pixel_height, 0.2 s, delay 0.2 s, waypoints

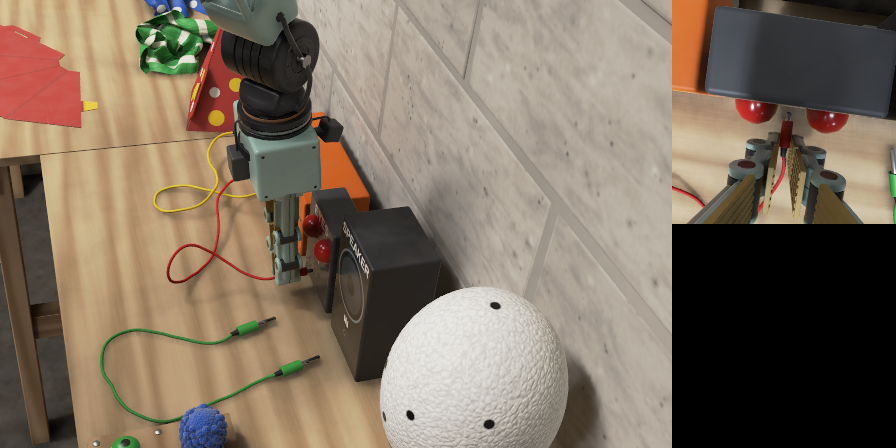R 5 854 984, 10 99 4, 31 0 -95, 10. Camera 912, 5 62 78, 100 -9 0

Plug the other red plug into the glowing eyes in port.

R285262058500500499490
